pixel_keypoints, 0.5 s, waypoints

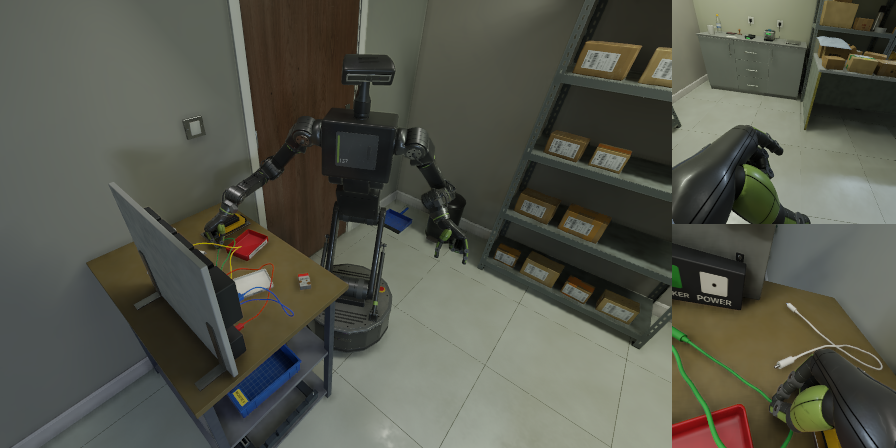R -490 89 1349, 7 93 36, -93 19 -31, 0, tips 19 41 125, 20 50 125, 6 45 63, -10 43 56, -22 42 51. L 405 118 1145, -23 97 -6, -95 -21 24, 54, tips 15 0 125, 15 -94 126, 7 -44 74, -10 -40 66, -21 -39 59. Base. Camera 909, 3 -80 -60

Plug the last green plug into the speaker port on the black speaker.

R382486510390524516385525516t498514495i499487494m500500500r500500500l501500500 L620499500601544501626553499t500500500i500500500m500500500r500500500l500500499 B500500500
